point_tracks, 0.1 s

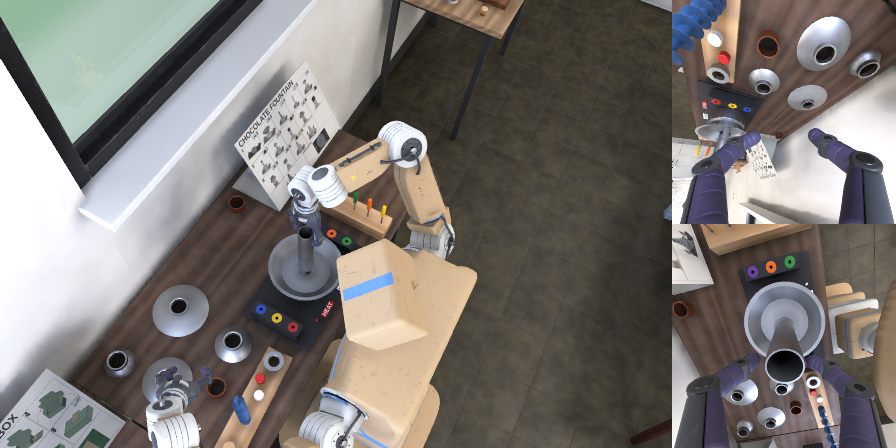R -82 26 1526, -5 50 86, 71 63 -32, 53, tips 0 -35 146, 0 34 146. L -355 354 1370, -5 -17 98, -100 -1 -5, 55, tips 0 36 146, 0 -35 146. Base. Camera 1647, 5 -50 -87
0: (304.9, 209.4, 1.422)
1: (295.3, 224.0, 1.538)
2: (314.0, 241.3, 1.515)
3: (0.000, -0.035, 0.146)
4: (0.000, 0.034, 0.146)
10: (176.3, 392.9, 1.252)
11: (171.9, 369.8, 1.368)
12: (203.3, 369.7, 1.372)
13: (0.000, 0.036, 0.146)
14: (0.000, -0.035, 0.146)
base: (0.000, 0.000, 0.000)

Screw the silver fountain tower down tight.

0: (304.6, 209.2, 1.423)
1: (291.4, 228.9, 1.530)
2: (317.5, 236.1, 1.523)
3: (0.000, -0.036, 0.146)
4: (0.000, 0.035, 0.147)
10: (176.2, 392.9, 1.252)
11: (171.6, 369.8, 1.368)
12: (203.3, 369.7, 1.372)
13: (0.000, 0.037, 0.146)
